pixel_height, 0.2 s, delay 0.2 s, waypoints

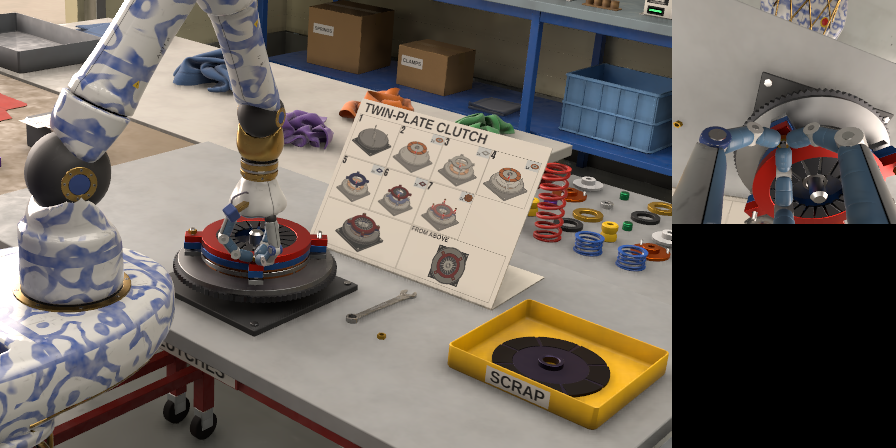R -91 720 1604, -1 100 0, -59 -1 81, 9, tips 0 -13 132, 10 6 132, -11 6 132. Base. Camera 822, 2 37 93, 100 -6 0

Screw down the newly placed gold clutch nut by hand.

R255260102499562500491t500503498i494497496m506497496 B500500500
